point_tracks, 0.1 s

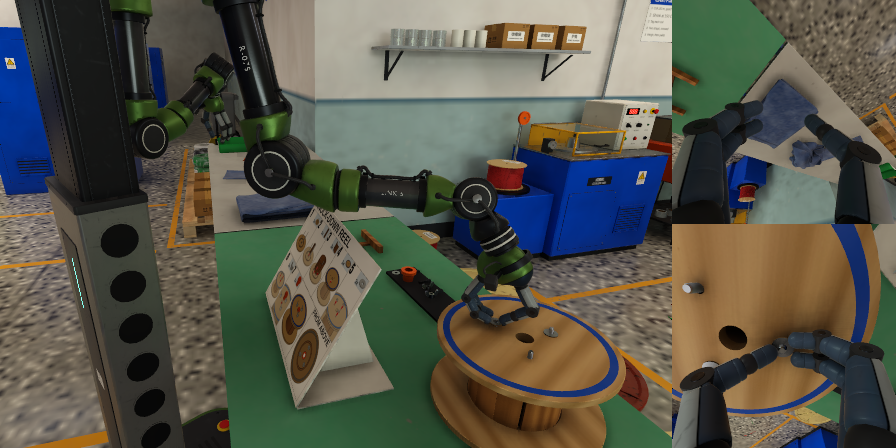R 291 180 767, -1 93 36, -85 -20 48, 11, tips 0 -15 129, 12 13 131, -12 13 131. L -395 -297 1401, 4 81 58, -80 -32 50, 46, tips 0 32 146, 12 -31 146, -12 -31 146. Base. Camera 1385, 1 -93 -36
0: (504.0, 262.1, 0.724)
1: (502.5, 323.6, 0.760)
2: (485.0, 318.3, 0.775)
3: (0.000, -0.015, 0.129)
4: (0.012, 0.013, 0.131)
5: (-0.012, 0.013, 0.131)
10: (209.7, 99.2, 1.332)
11: (210.9, 132.4, 1.418)
12: (223.8, 136.6, 1.385)
13: (0.000, 0.032, 0.146)
14: (0.012, -0.031, 0.146)
15: (-0.012, -0.031, 0.146)
base: (0.000, 0.000, 0.000)

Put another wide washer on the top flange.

0: (503.3, 264.7, 0.726)
1: (499.1, 324.9, 0.764)
2: (487.8, 321.5, 0.774)
3: (0.000, -0.009, 0.126)
4: (0.012, 0.008, 0.129)
5: (-0.012, 0.010, 0.129)
